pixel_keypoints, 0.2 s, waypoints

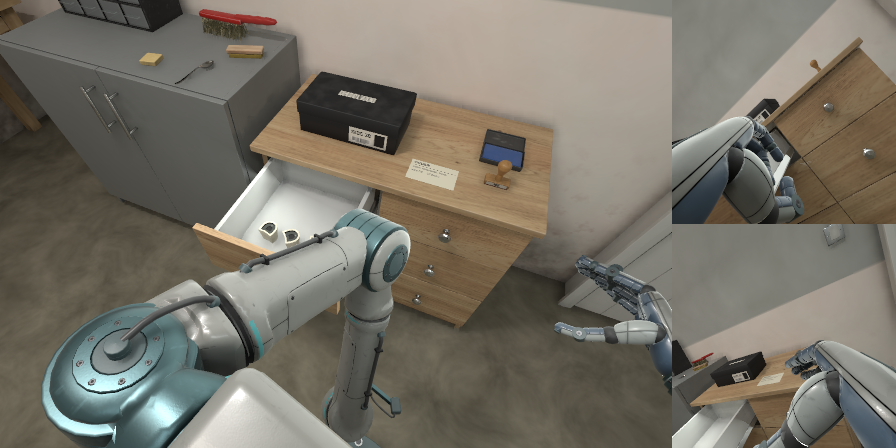R 355 104 507, -74 -19 65, 50 -80 34, 93, tips 15 -10 122, 21 103 119, 4 105 123, -13 105 119, -28 101 98. L 89 223 789, 18 -6 98, -19 98 10, 7, tips 17 -29 104, 18 -66 105, 7 -36 87, -9 -32 78, -18 -32 70. Camera 816, 0 -60 -80

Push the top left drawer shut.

R849649500 L513694476518670481520649480t500501500i500500500m500500500r500500500l501500500
